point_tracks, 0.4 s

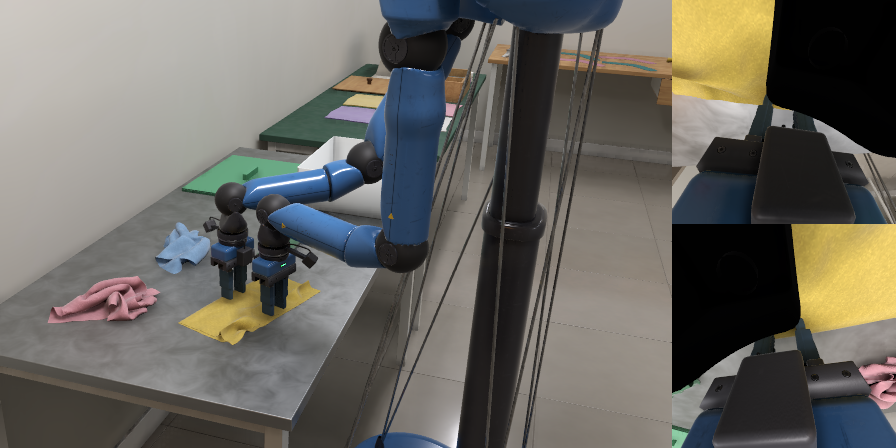R -236 152 1671, -4 92 39, -58 30 -76, 32. L -137 181 1608, -3 92 38, 58 -30 76, 31. Base. Camera 1612, 4 -92 -38
0: (231.8, 241.3, 1.624)
1: (240.2, 284.7, 1.691)
2: (224.8, 292.9, 1.651)
10: (273.2, 255.5, 1.562)
11: (280.6, 300.2, 1.627)
12: (265.8, 309.0, 1.588)
base: (0.000, 0.000, 0.000)

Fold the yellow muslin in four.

0: (231.7, 244.2, 1.628)
1: (239.6, 287.8, 1.693)
2: (225.1, 295.6, 1.655)
10: (273.5, 258.9, 1.564)
11: (280.9, 303.3, 1.630)
12: (266.1, 312.3, 1.591)
